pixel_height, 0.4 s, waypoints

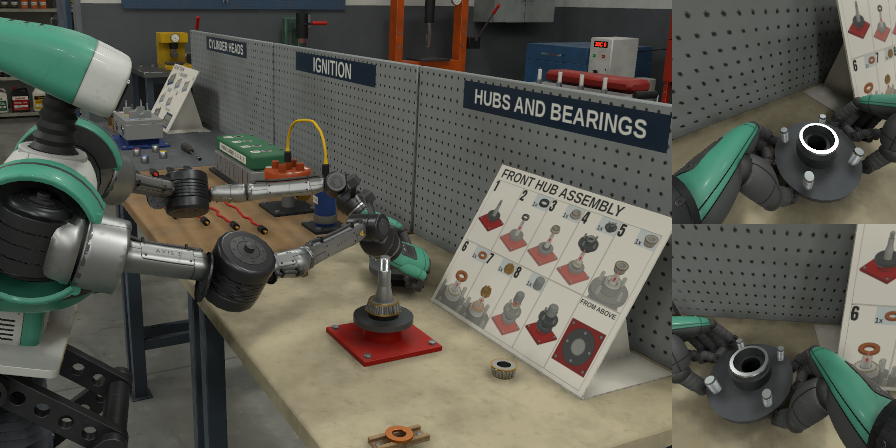R 144 556 1467, -10 84 53, 99 1 17, 31, tips 13 16 124, 13 81 125, 6 44 74, -10 40 66, -21 39 59. L 129 556 1564, 10 84 -53, -98 0 -18, 33, tips 12 -14 124, 13 -81 125, 6 -43 74, -10 -40 66, -21 -39 59. Base. Camera 572, 0 28 96, 100 -1 0

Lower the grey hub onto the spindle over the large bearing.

R400263055500502500478t502512498i502487498m500500495r500500496l501501496 L392250055500503500467t504477496i504522497m500500495r500500495l501499496 B500500500
